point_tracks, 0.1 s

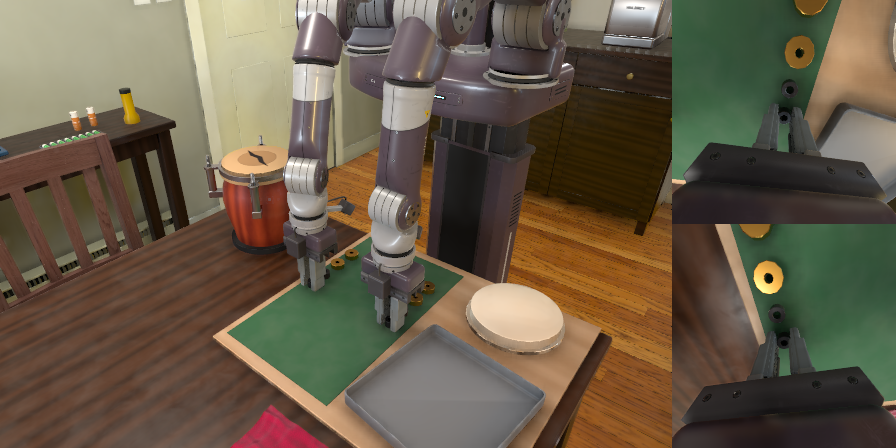R -46 109 939, 2 86 51, 75 32 -58, 18. L 95 164 836, 3 86 52, 75 32 -58, 18. Base. Camera 597, -3 -86 -51
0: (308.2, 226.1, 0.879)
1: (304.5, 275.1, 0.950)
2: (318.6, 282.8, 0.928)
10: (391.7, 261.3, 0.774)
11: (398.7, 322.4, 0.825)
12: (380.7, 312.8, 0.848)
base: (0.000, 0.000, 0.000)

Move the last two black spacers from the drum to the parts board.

0: (308.3, 226.7, 0.879)
1: (305.6, 276.2, 0.949)
2: (317.5, 282.7, 0.930)
10: (391.6, 263.3, 0.776)
11: (397.3, 323.3, 0.829)
12: (382.1, 315.1, 0.848)
